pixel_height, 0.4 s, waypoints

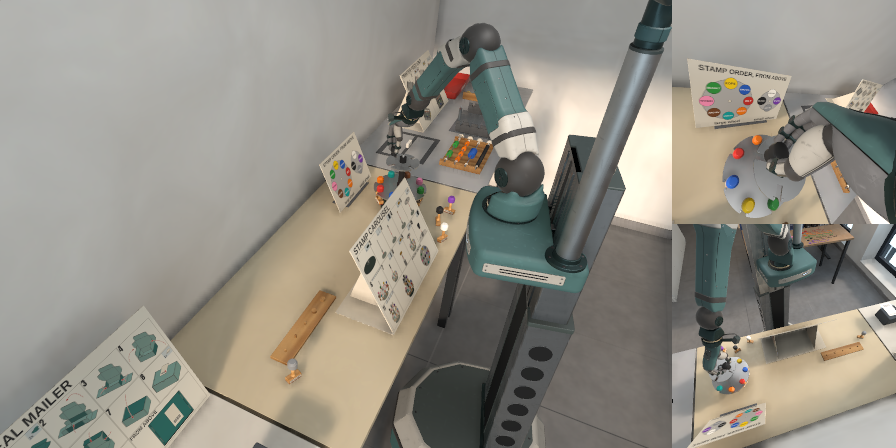R 217 864 1580, -5 99 -16, -24 14 96, 23, tips 16 26 124, 24 64 125, 6 65 126. Base. Camera 1139, 0 61 79, 100 -1 0

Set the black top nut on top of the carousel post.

R399140280522473486485t501517496i499492498m500490496 B500500500
